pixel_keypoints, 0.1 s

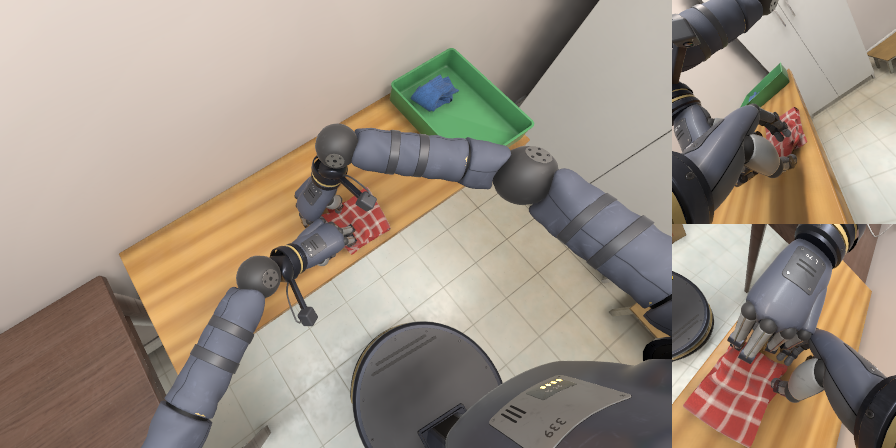R -14 -18 756, 29 18 94, -78 62 12, 29, tips 15 25 124, 24 69 125, 6 69 125, -10 41 64, -22 40 58. L 8 51 736, 25 9 96, -75 65 13, 29, tips 15 -25 125, 23 -68 125, 6 -69 126, -10 -40 66, -21 -39 59. Base. Camera 751, -1 -34 -94

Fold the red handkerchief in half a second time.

R484452467507468478486489472t500499500i500500500m500500500r500500502l500500500 L482530466486551467499529478t500500500i500500500m500500500r500500500l500500500 B500500500
